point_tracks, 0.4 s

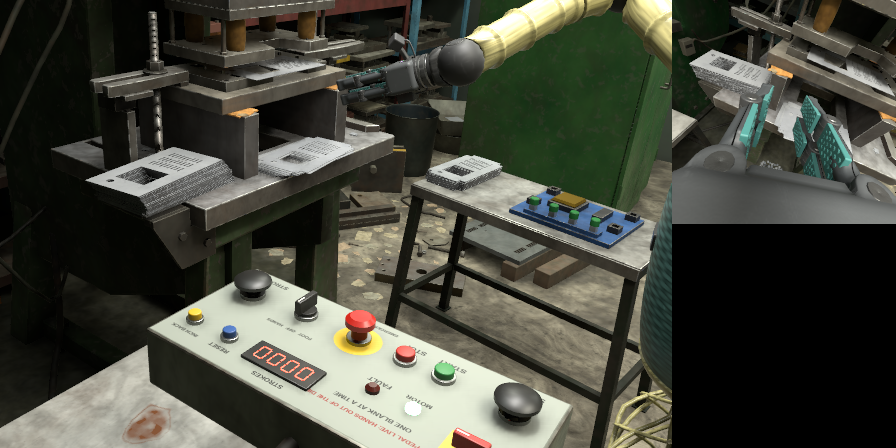R 34 -275 1369, -87 12 48, 41 -37 83, 37. Base. Camera 1371, 6 -90 -42
0: (405.7, 74.8, 1.312)
1: (345.9, 90.6, 1.346)
2: (356.9, 85.1, 1.393)
base: (0.000, 0.000, 0.000)

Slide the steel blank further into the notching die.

0: (405.9, 74.5, 1.311)
1: (346.1, 90.4, 1.345)
2: (357.0, 84.8, 1.392)
base: (0.050, -0.002, -0.082)
